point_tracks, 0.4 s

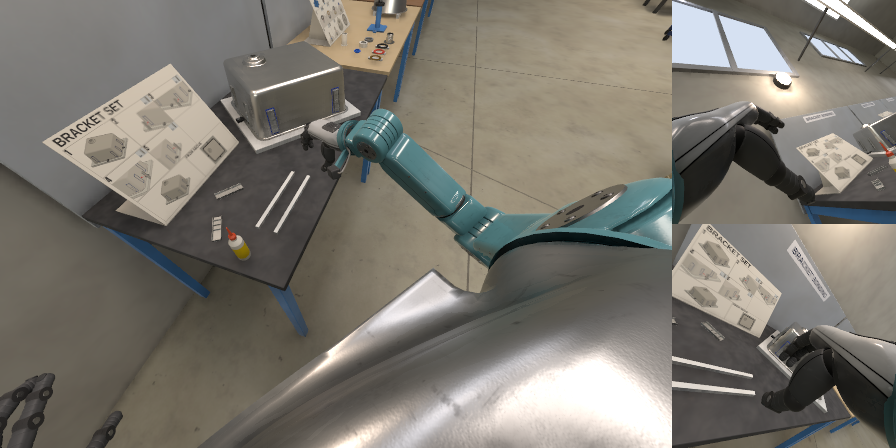R -50 -171 604, -25 30 92, -59 -80 9, 56, tips 15 11 124, 21 82 126, 4 82 125. L -332 235 310, -20 -51 84, 27 80 54, 96, tips 15 10 124, 21 -104 125, 4 -105 125. Base. Head -35 55. Camera 1378, 0 -57 -82
0: (325.4, 122.7, 0.494)
1: (323.9, 166.8, 0.601)
2: (306.3, 143.6, 0.608)
3: (0.015, 0.011, 0.124)
4: (0.021, 0.082, 0.126)
5: (0.004, 0.082, 0.125)
10: (-19.3, 562.4, 0.209)
11: (112.6, 420.7, 0.341)
12: (35.3, 385.7, 0.279)
13: (0.015, 0.010, 0.124)
14: (0.021, -0.104, 0.125)
15: (0.004, -0.105, 0.125)
base: (0.000, 0.000, 0.000)
head: (-0.613, 0.961)

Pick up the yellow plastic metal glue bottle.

0: (325.9, 122.5, 0.496)
1: (324.3, 166.6, 0.602)
2: (306.8, 143.5, 0.610)
4: (0.021, 0.082, 0.125)
10: (-17.5, 559.4, 0.210)
11: (113.6, 419.5, 0.342)
12: (37.0, 383.8, 0.280)
13: (0.016, 0.010, 0.124)
14: (0.021, -0.105, 0.125)
15: (0.004, -0.104, 0.126)
base: (0.021, -0.054, 0.080)
head: (-0.612, 0.960)
